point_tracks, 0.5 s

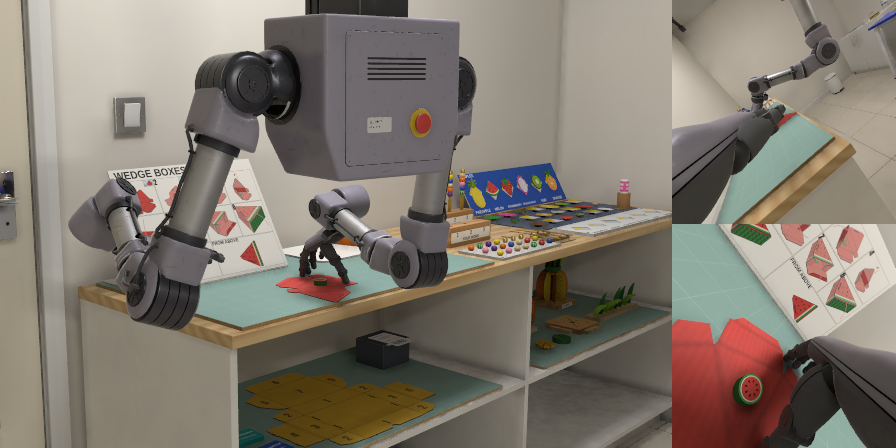R -26 123 2122, 16 92 37, -75 -13 64, 96, tips 15 -17 121, 26 110 122, 5 110 123, -17 110 120, -40 102 103. L -302 129 1744, 27 89 36, -74 43 -51, 29, tips 56 -104 74, 30 -143 97, 5 -153 102, -20 -145 98, -44 -122 85. Base. Camera 1297, 0 -99 -17
0: (315.4, 228.6, 2.078)
1: (342.6, 279.0, 2.085)
2: (306.0, 271.0, 2.159)
3: (0.015, -0.017, 0.121)
4: (0.026, 0.110, 0.122)
5: (0.005, 0.110, 0.123)
6: (-0.017, 0.110, 0.120)
7: (-0.040, 0.102, 0.103)
10: (159.1, 234.4, 1.701)
11: (169.3, 295.1, 1.732)
12: (190.4, 283.2, 1.757)
13: (0.056, -0.104, 0.074)
14: (0.030, -0.143, 0.097)
15: (0.005, -0.153, 0.102)
16: (-0.020, -0.145, 0.098)
17: (-0.044, -0.122, 0.085)
base: (0.000, 0.000, 0.000)

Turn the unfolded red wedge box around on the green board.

0: (308.6, 229.5, 2.069)
1: (335.7, 278.0, 2.099)
2: (289.8, 273.3, 2.136)
3: (0.016, -0.015, 0.122)
5: (0.005, 0.111, 0.122)
6: (-0.016, 0.110, 0.119)
7: (-0.040, 0.105, 0.100)
10: (159.0, 234.5, 1.701)
11: (169.3, 295.2, 1.732)
12: (190.3, 283.3, 1.757)
15: (0.005, -0.154, 0.101)
16: (-0.020, -0.144, 0.098)
